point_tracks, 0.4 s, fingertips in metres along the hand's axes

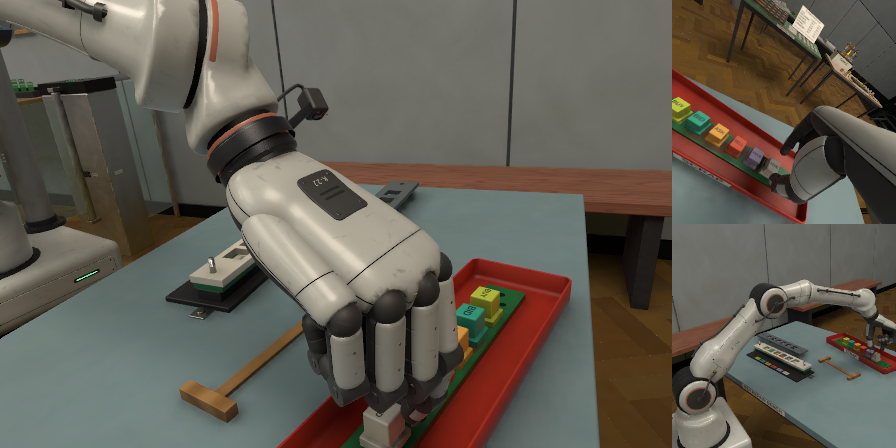R 35 128 380, 9 92 37, 79 17 -60, 22, tips 21 36 177, 22 96 178, 9 61 105, -14 57 94, -31 55 85. Base. Camera 1182, -9 -92 -37
0: (369.5, 248.5, 0.335)
1: (357.5, 376.7, 0.392)
2: (401.9, 396.1, 0.368)
3 thumb: (0.021, 0.036, 0.177)
4 index: (0.022, 0.096, 0.178)
5 middle: (0.009, 0.061, 0.105)
6 ring: (-0.014, 0.057, 0.094)
7 little: (-0.031, 0.055, 0.085)
base: (0.000, 0.000, 0.000)

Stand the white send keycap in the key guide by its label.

0: (369.3, 247.7, 0.337)
1: (357.2, 375.5, 0.394)
2: (401.9, 394.9, 0.369)
3 thumb: (0.022, 0.036, 0.177)
4 index: (0.022, 0.097, 0.178)
5 middle: (0.009, 0.062, 0.105)
7 little: (-0.030, 0.055, 0.085)
